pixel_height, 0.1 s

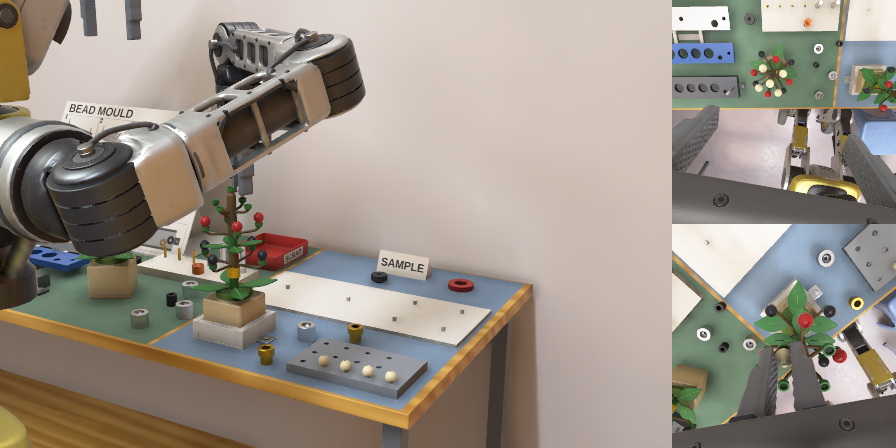R -140 303 1259, 0 100 0, 52 0 -86, 14. L -358 85 1405, 0 100 0, 74 0 -67, 110. Base. Camera 527, 0 28 96, 100 0 0

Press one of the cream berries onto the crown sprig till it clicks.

R241191214500500500494 L111029442 B500500500
